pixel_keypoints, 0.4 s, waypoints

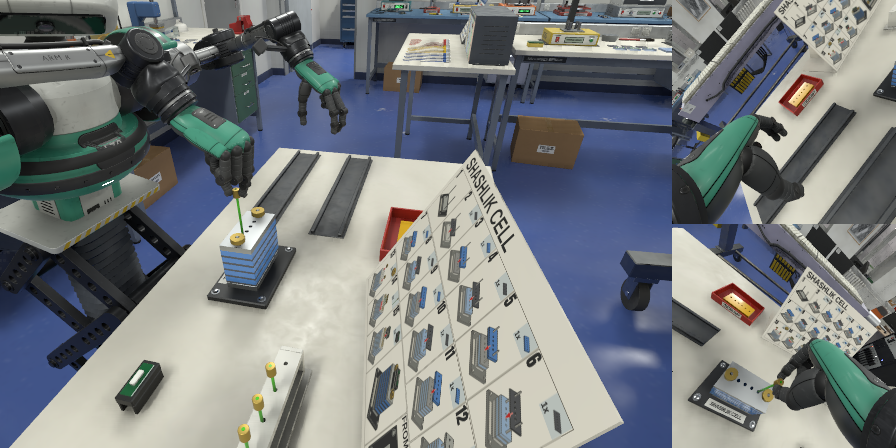R -158 -56 637, 3 83 55, 97 10 -20, 2, tips 15 33 125, 16 56 126, 6 44 64, -10 42 58, -21 41 52. L -38 -234 935, 0 84 54, -84 -30 46, 77, tips 15 -1 124, 24 -93 125, 7 -93 126, -10 -40 66, -22 -39 59. Base. Camera 496, 0 -84 -54

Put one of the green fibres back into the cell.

R389359522397465519408466520t500508498i501492497m500500500r500500500l500500501 L482269500465344502501355498t500501500i500500500m500500500r500500499l500500500 B500500500
